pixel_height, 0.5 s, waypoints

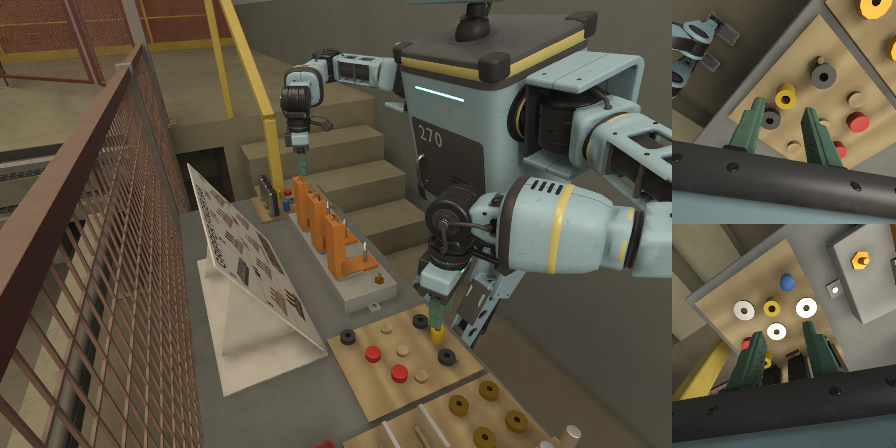R -118 424 1025, 0 100 -1, 9 -1 -100, 39. L 170 480 465, 1 100 0, -60 0 -80, 39. Base. Camera 546, -2 52 85, 100 4 0

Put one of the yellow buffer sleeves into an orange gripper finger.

R304185055500494500500 L440312066 B500500500
